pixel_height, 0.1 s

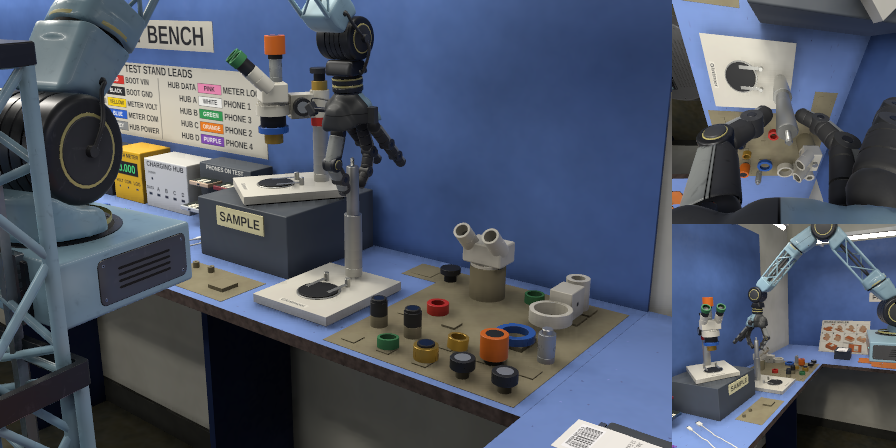R 27 375 1549, 4 100 5, 62 -7 78, 31, tips 0 -28 176, 30 123 158, 0 26 178, -30 124 157. Base. Camera 599, 0 29 96, 100 2 0

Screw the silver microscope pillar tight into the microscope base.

R352179224500452500499t500500500i500501499m500500500r500499500 B500500500
